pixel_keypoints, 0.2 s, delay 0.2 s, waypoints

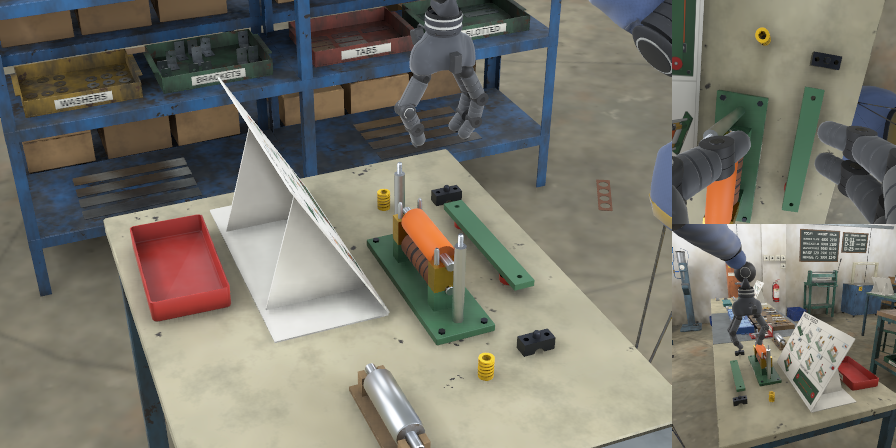R 175 -160 1779, 2 84 54, 90 -25 35, 58, tips 0 -41 177, 15 39 178, -15 39 178. Base. Camera 1034, -3 -84 -54

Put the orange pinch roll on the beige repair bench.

R598288454574399455618382456t500500499i500500500m500500500 B500500500
